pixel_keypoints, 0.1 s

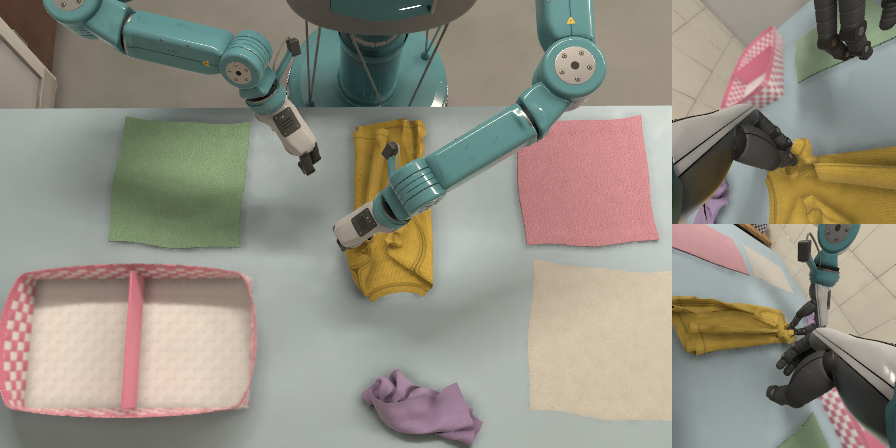R -64 -131 1213, 1 23 97, 57 80 -20, 28, tips 15 25 124, 21 69 125, 4 68 125. L 39 19 1215, 8 19 98, 88 -48 2, 0, tips 15 -38 126, 22 -51 126, 5 -49 125. Base. Camera 2042, 0 -23 -97

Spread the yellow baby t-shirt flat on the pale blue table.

R459352500457376500470403500t500499500i500500500m500501501 L516495495t504464483i496524488m500510494 B500500500
